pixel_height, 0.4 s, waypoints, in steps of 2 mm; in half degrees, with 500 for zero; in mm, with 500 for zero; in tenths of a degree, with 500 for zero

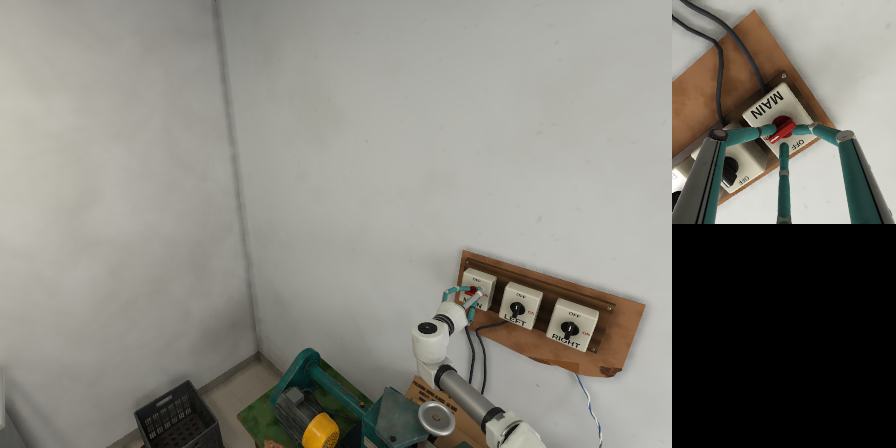R 430 542 801, 70 0 72, -28 -92 28, 25, tips 0 -20 200, 16 10 199, -16 9 199. Base. Camera 1983, 0 36 93, 100 0 0

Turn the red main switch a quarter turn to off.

R471291721455500454499t500502499i501499500m500500500 B500500500
